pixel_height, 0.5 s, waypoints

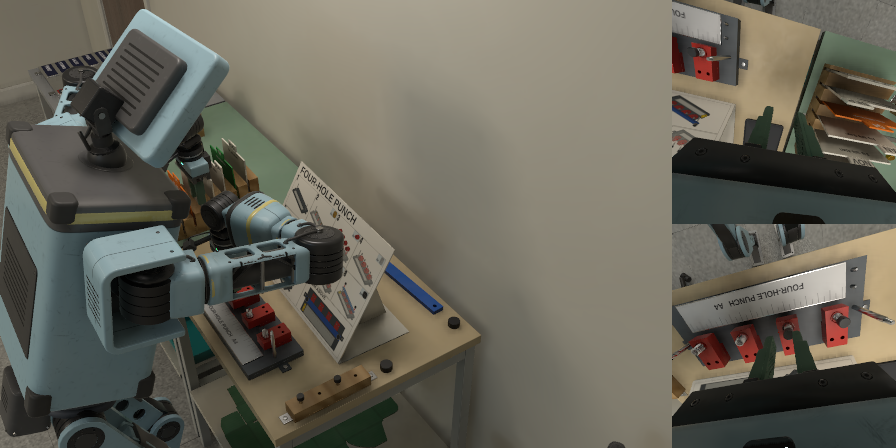R -291 1180 1360, 0 100 0, -52 0 85, 25. L -397 1098 1606, 1 100 1, -52 0 85, 31. Base. Camera 1280, -2 60 80, 100 4 0

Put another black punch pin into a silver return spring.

R267322129500500500503 L197195181 B500500500
